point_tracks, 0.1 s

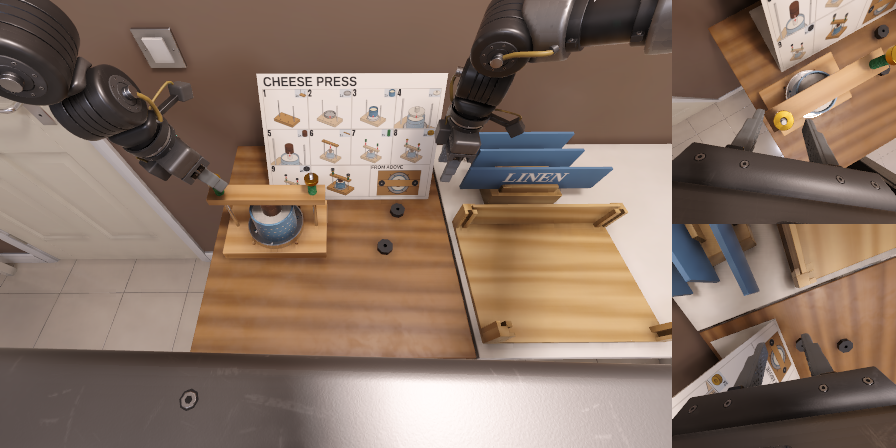R 242 -127 650, 1 52 85, -12 85 -52, 48. L -239 -90 553, 23 27 94, 75 56 -34, 54. Base. Camera 642, 0 -52 -85
0: (464.3, 121.7, 0.547)
1: (443.1, 154.8, 0.667)
2: (445.4, 177.6, 0.632)
10: (157.5, 141.4, 0.440)
11: (220.3, 185.3, 0.540)
12: (196.5, 165.3, 0.565)
base: (0.000, 0.000, 0.000)

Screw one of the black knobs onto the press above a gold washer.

0: (464.3, 121.9, 0.547)
1: (443.1, 154.9, 0.667)
2: (445.4, 177.8, 0.632)
10: (152.5, 129.9, 0.416)
11: (219.2, 178.2, 0.515)
12: (194.7, 157.5, 0.541)
